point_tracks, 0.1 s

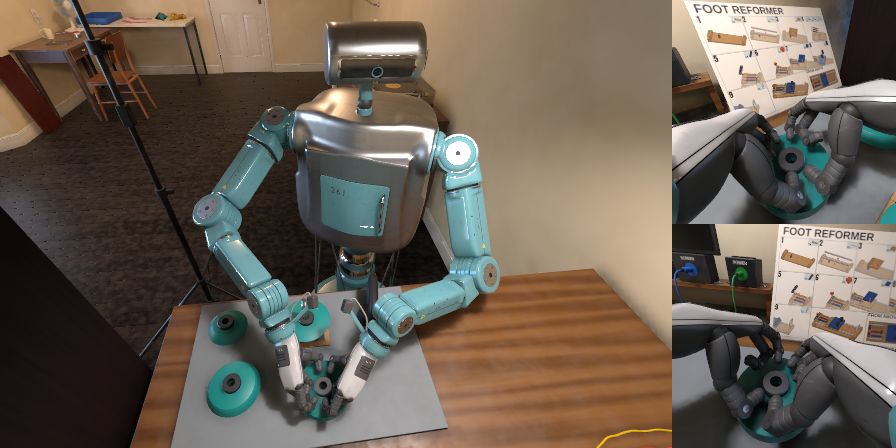R -35 350 663, 57 65 50, -13 67 -73, 31, tips 16 15 107, 16 79 108, 6 44 75. L -23 351 661, -59 53 60, 14 -67 73, 31, tips 16 -15 108, 16 -79 108, 6 -44 74. Base. Camera 1566, 1 -74 -67
0: (282.6, 361.0, 0.603)
1: (320.9, 372.4, 0.681)
2: (316.9, 397.3, 0.644)
3: (0.016, 0.015, 0.107)
4: (0.016, 0.079, 0.108)
5: (0.006, 0.044, 0.075)
10: (359.9, 372.2, 0.589)
11: (326.3, 373.2, 0.680)
12: (322.4, 398.3, 0.643)
13: (0.016, -0.015, 0.108)
14: (0.016, -0.079, 0.108)
15: (0.006, -0.044, 0.074)
base: (0.000, 0.000, 0.000)

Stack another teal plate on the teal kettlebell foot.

0: (283.3, 364.2, 0.608)
1: (321.5, 374.3, 0.687)
2: (317.5, 399.3, 0.651)
3: (0.016, 0.015, 0.108)
10: (359.2, 374.9, 0.595)
11: (325.9, 374.7, 0.686)
12: (322.0, 399.8, 0.650)
